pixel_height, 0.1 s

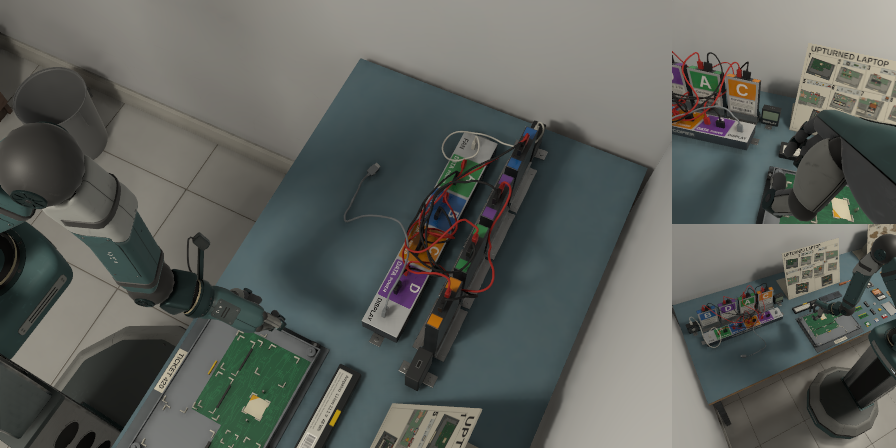R -213 1272 474, 33 86 38, 76 0 -65, 14, tips 17 26 106, 17 68 108, 6 44 74. Base. Camera 1431, -7 89 45, 100 7 0

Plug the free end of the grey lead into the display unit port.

R268307159500500500501t500500500i500500500m500500500 B542500501
